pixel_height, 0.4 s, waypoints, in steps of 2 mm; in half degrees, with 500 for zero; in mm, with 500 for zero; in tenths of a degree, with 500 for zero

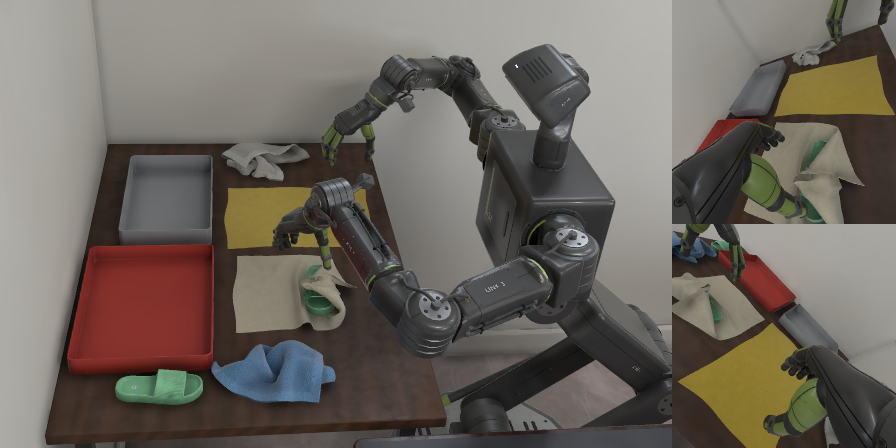R 88 980 1715, -1 100 0, -95 -1 -33, 69, tips 15 5 124, 21 89 126, 4 89 125, -13 89 121, -27 92 108. L 3 1014 1394, 12 99 8, 68 -2 -73, 91, tips 15 6 124, 21 -100 125, 4 -100 125, -13 -100 122, -28 -99 105. Base. Camera 1935, 3 56 83, 100 -6 0

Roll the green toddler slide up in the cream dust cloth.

R349157478500499500499t500501500i500499500m501500500r500499500l500500500 L313252460499474511504t501502500i501499500m500498500r500498500l500499500 B499500500
